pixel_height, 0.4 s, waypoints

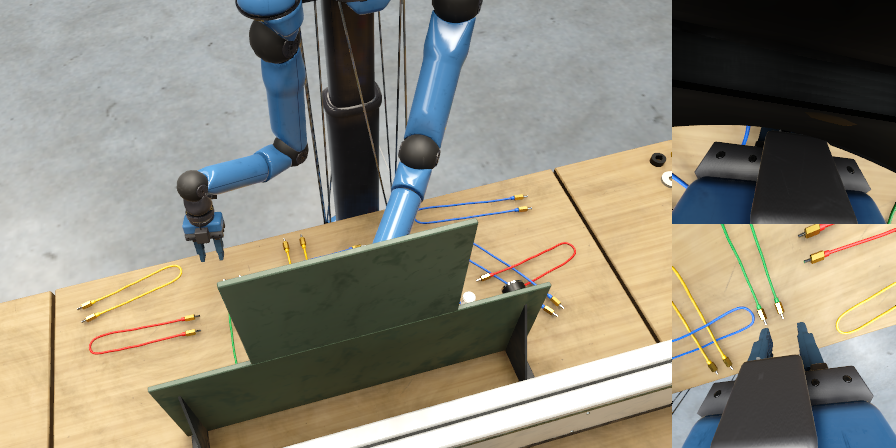R -401 1340 849, 2 96 -26, -100 0 -7, 37. L 48 1405 610, 9 92 -38, -97 0 -24, 15. Base. Camera 1473, -5 82 57, 100 6 0

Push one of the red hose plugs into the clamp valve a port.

R211254133500500500500 L388347068499500500485 B500500500
